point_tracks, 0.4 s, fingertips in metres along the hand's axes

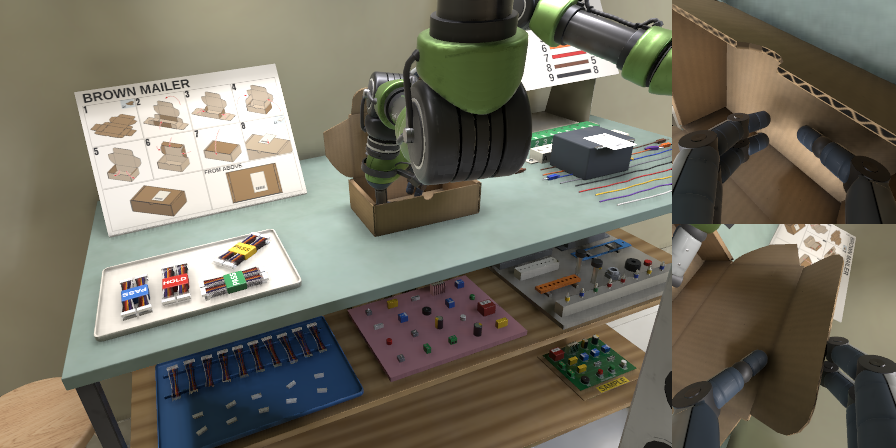R 160 -249 936, -80 21 57, -47 -80 -37, 32, tips 0 -24 145, 12 28 147, -12 20 146. L 139 -50 957, 42 49 77, -67 73 -10, 25, tips 0 21 145, 12 -21 146, -12 -21 147. Base. Camera 443, -8 -88 -47
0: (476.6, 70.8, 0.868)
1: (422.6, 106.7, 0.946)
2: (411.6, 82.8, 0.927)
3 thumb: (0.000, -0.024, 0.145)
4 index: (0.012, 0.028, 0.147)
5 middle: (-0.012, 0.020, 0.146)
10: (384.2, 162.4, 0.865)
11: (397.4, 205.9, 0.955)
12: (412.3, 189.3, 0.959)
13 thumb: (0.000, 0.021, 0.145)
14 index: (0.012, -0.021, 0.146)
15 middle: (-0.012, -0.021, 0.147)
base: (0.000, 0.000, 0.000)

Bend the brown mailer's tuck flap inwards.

0: (485.9, 95.6, 0.886)
1: (422.2, 105.5, 0.940)
2: (420.3, 97.5, 0.925)
3 thumb: (0.000, -0.001, 0.137)
4 index: (0.012, 0.004, 0.140)
5 middle: (-0.012, 0.004, 0.140)
10: (384.0, 166.4, 0.868)
11: (394.1, 213.2, 0.956)
12: (415.7, 189.2, 0.962)
13 thumb: (0.000, 0.041, 0.148)
14 index: (0.012, -0.021, 0.147)
